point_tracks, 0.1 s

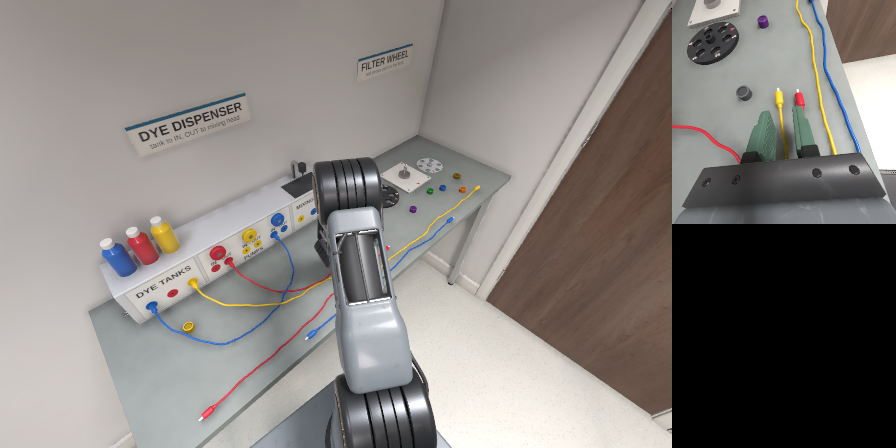R 104 62 928, 61 -4 79, 69 52 -51, 24. Base. Camera 747, 0 -72 -70
0: (346.1, 247.1, 0.834)
1: (363.8, 239.3, 0.940)
2: (374.3, 247.1, 0.917)
base: (0.000, 0.000, 0.000)

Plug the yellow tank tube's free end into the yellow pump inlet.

0: (347.3, 246.3, 0.839)
1: (364.7, 238.6, 0.945)
2: (375.2, 246.4, 0.923)
